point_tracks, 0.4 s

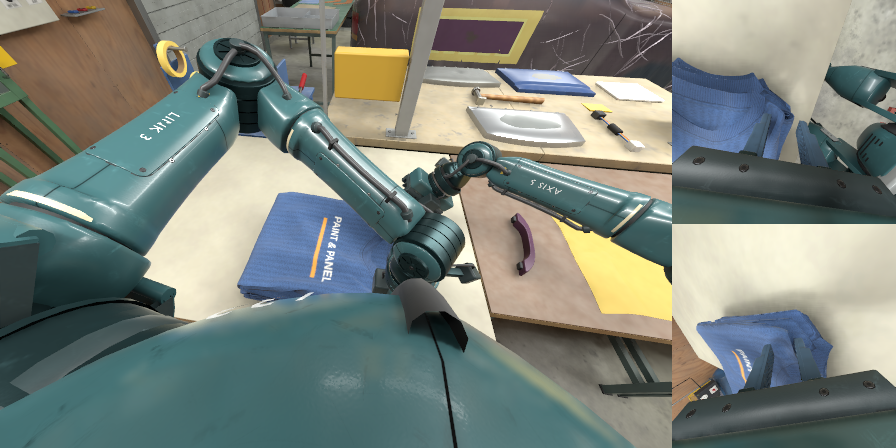R 147 -28 561, -57 43 70, 81 45 38, 30. L 102 154 417, -1 62 79, -17 77 -61, 36. Base. Head 18 52. Camera 1339, 0 -62 -79
0: (436.1, 185.7, 0.477)
1: (386.5, 207.2, 0.551)
2: (400.7, 216.6, 0.570)
10: (406.3, 278.7, 0.323)
11: (389.2, 321.5, 0.400)
12: (389.9, 291.3, 0.434)
base: (0.000, 0.000, 0.000)
head: (0.313, 0.908)

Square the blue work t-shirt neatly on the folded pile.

0: (453.4, 186.1, 0.471)
1: (400.0, 207.1, 0.545)
2: (415.6, 217.8, 0.566)
10: (410.1, 272.0, 0.298)
11: (391.1, 321.5, 0.373)
12: (391.7, 285.1, 0.412)
head: (0.312, 0.906)
